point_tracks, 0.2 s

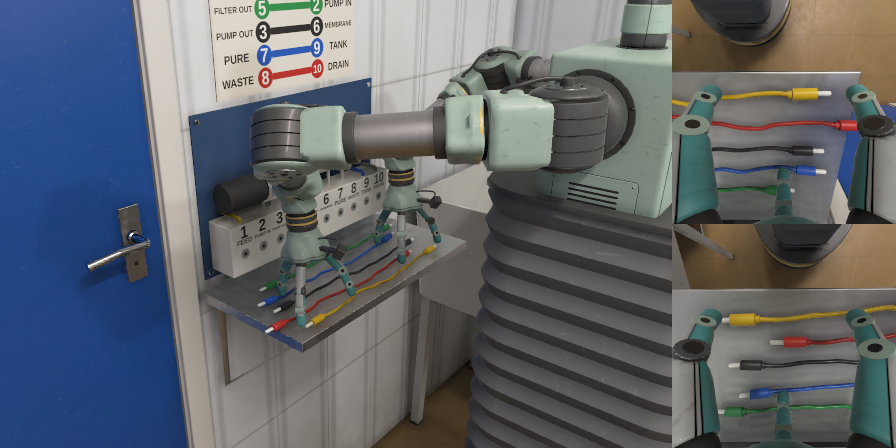R 162 48 1431, 10 94 31, -94 19 -27, 142, tips 0 -82 147, 71 41 147, -73 40 146. L -48 147 1198, 10 94 31, -20 33 -92, 142, tips 0 82 147, 71 -41 147, -72 -43 146. Base. Camera 628, -1 -92 -39
0: (401.3, 194.4, 1.394)
1: (435.6, 237.0, 1.453)
2: (372.3, 250.5, 1.409)
3: (0.000, -0.082, 0.147)
4: (0.071, 0.041, 0.147)
5: (-0.073, 0.040, 0.146)
10: (303.4, 240.8, 1.160)
11: (300.2, 317.6, 1.123)
12: (319.6, 281.0, 1.273)
13: (0.000, 0.082, 0.147)
14: (0.071, -0.041, 0.147)
15: (-0.072, -0.043, 0.146)
base: (0.000, 0.000, 0.000)

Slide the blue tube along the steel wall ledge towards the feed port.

0: (395.4, 201.1, 1.358)
1: (431.1, 244.4, 1.417)
2: (366.0, 258.8, 1.373)
5: (-0.071, 0.041, 0.147)
10: (291.3, 249.9, 1.127)
11: (287.8, 329.3, 1.089)
12: (309.1, 290.5, 1.239)
15: (-0.071, -0.040, 0.147)
